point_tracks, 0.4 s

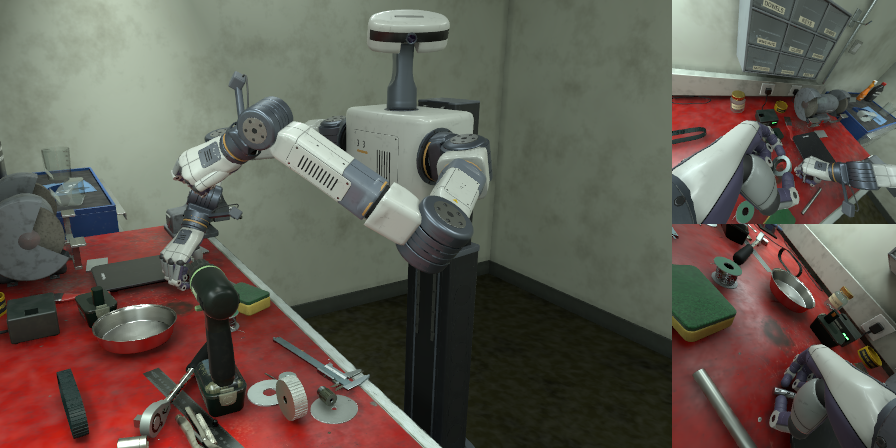R -341 150 1317, 1 96 29, -43 27 -86, 8, tips 17 26 107, 19 54 108, 7 43 74, -10 40 66, -21 39 59. L -247 -84 1064, -17 34 93, 94 -24 26, 15, tips 17 -25 107, 19 -63 109, 6 -45 63, -10 -43 56, -22 -42 51. Base. Camera 526, -1 -96 -30
0: (182.5, 238.6, 1.282)
1: (191.0, 285.7, 1.329)
2: (183.2, 290.1, 1.305)
3: (0.017, 0.026, 0.107)
4: (0.019, 0.054, 0.108)
5: (0.007, 0.043, 0.074)
6: (-0.010, 0.040, 0.066)
7: (-0.021, 0.039, 0.059)
10: (199.1, 148.7, 0.953)
11: (211.6, 176.1, 1.069)
12: (193.1, 180.2, 1.060)
13: (0.017, -0.025, 0.107)
14: (0.019, -0.063, 0.109)
15: (0.006, -0.045, 0.063)
16: (-0.010, -0.043, 0.056)
17: (-0.022, -0.042, 0.051)
base: (0.000, 0.000, 0.000)

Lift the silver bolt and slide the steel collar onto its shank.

0: (182.2, 238.5, 1.272)
1: (190.1, 286.6, 1.316)
2: (183.7, 289.7, 1.299)
3: (0.017, 0.032, 0.107)
4: (0.019, 0.051, 0.108)
5: (0.006, 0.043, 0.074)
7: (-0.021, 0.039, 0.060)
10: (198.9, 148.8, 0.953)
11: (207.6, 177.0, 1.067)
12: (196.9, 179.3, 1.062)
13: (0.017, -0.029, 0.104)
14: (0.021, -0.049, 0.100)
